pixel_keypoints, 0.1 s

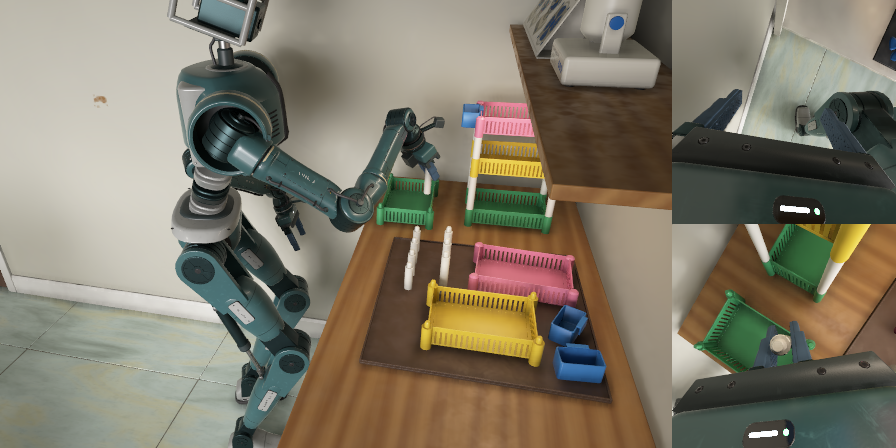R 267 -140 1460, 49 58 65, 50 42 -76, 18. L -134 56 1914, 37 85 38, -11 45 -89, 110. Base. Camera 1554, -2 -87 -50

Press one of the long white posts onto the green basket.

R578371529591411526595414536 L449480500 B500500500
